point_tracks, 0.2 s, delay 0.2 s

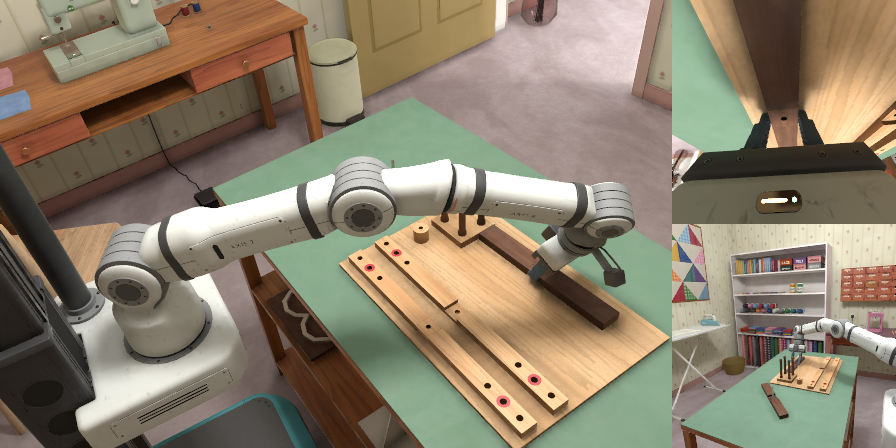R 385 81 1113, -12 45 88, -83 44 -34, 40. Base. Camera 873, -14 -74 -65
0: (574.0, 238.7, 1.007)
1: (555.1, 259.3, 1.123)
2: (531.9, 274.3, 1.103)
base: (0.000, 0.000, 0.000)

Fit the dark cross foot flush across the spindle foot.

0: (578.0, 213.8, 0.970)
1: (555.2, 239.5, 1.084)
2: (537.1, 250.9, 1.068)
